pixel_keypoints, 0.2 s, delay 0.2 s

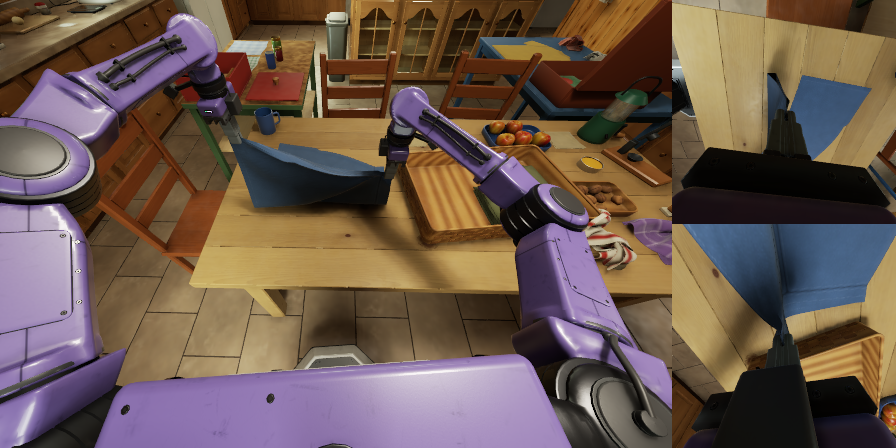R 163 -154 683, 0 52 85, 9 -85 52, 3. L -271 -233 604, 1 50 87, 10 -86 49, 3. Base. Camera 651, 0 -57 -82

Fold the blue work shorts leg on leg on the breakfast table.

R561374500552426503552421496 L378304499400367496398372503
